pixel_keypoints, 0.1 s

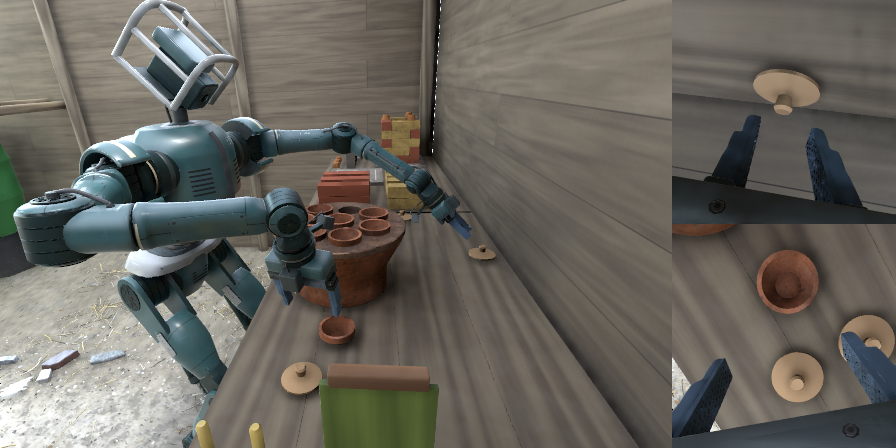R -46 148 668, 15 79 59, 92 11 -39, 93. L 393 22 1074, 70 71 2, 35 -37 86, 40. Base. Camera 527, -5 -92 -38

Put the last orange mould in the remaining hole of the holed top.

R468560547462610555510634540 L601467500629504500628515500 B500500500
